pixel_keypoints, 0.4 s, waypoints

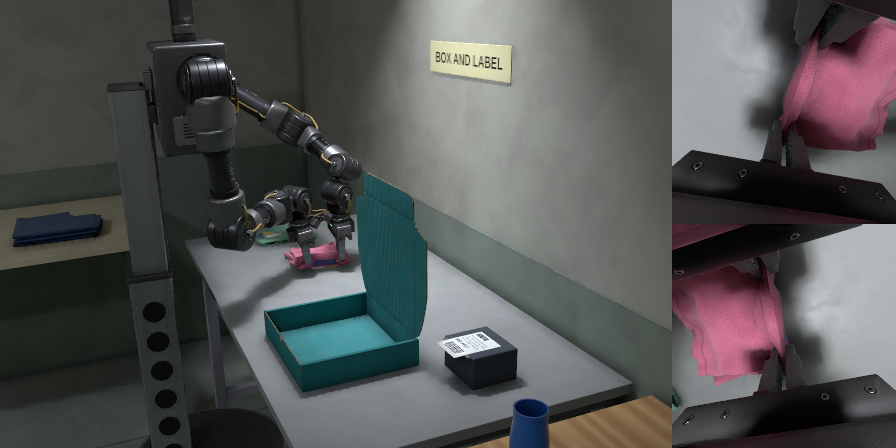R -88 107 2112, 15 88 46, 28 41 -87, 7. L 16 96 2138, 6 90 42, -28 -39 88, 7. Base. Camera 781, -4 -95 -30

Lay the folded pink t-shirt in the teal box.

R469463478477512478481515483 L505445507503500498507502503 B500500500
